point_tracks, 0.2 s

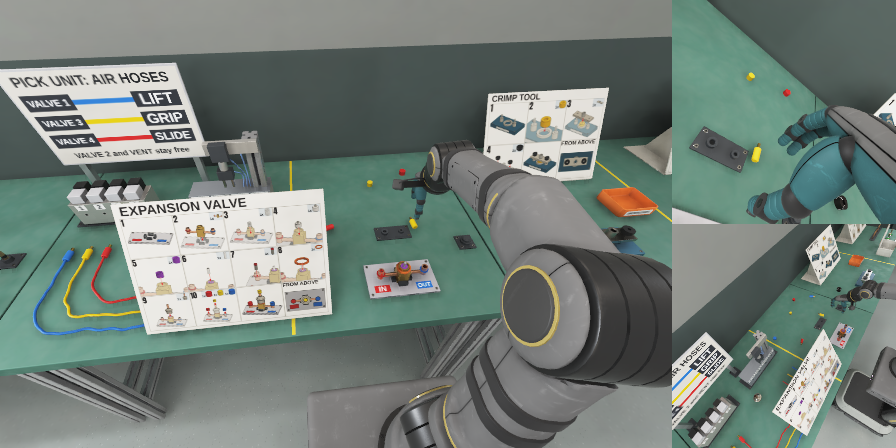R 189 -46 684, -1 70 71, 15 -71 69, 56, tips 13 5 104, 18 74 105, 3 73 105. Base. Camera 656, 0 -69 -72
0: (428.1, 159.6, 0.598)
1: (416.5, 214.6, 0.658)
2: (415.2, 193.2, 0.710)
3: (0.013, 0.005, 0.104)
4: (0.018, 0.074, 0.105)
5: (0.003, 0.073, 0.105)
base: (0.000, 0.000, 0.000)

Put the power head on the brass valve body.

0: (430.2, 146.7, 0.619)
1: (415.1, 200.2, 0.681)
2: (421.2, 181.4, 0.730)
